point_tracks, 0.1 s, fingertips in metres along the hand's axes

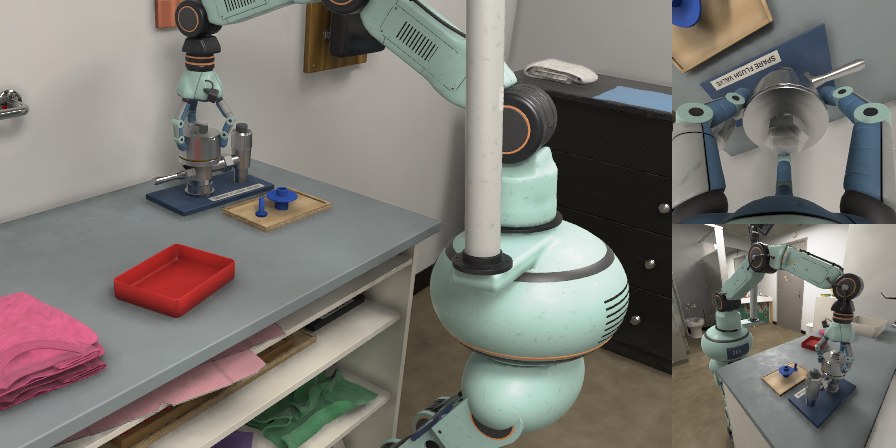R -288 -180 1580, -7 92 39, -100 -9 4, 83, tips 0 -48 147, 44 25 147, -43 25 146. Base. Camera 607, 7 -92 -39
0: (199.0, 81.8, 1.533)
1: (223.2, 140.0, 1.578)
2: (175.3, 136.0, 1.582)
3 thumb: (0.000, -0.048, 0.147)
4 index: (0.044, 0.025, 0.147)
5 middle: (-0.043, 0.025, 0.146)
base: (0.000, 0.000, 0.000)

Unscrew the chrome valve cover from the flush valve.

0: (199.1, 81.7, 1.535)
1: (219.8, 136.7, 1.598)
2: (179.0, 139.0, 1.564)
3 thumb: (0.000, -0.033, 0.145)
4 index: (0.023, 0.013, 0.143)
5 middle: (-0.022, 0.012, 0.143)
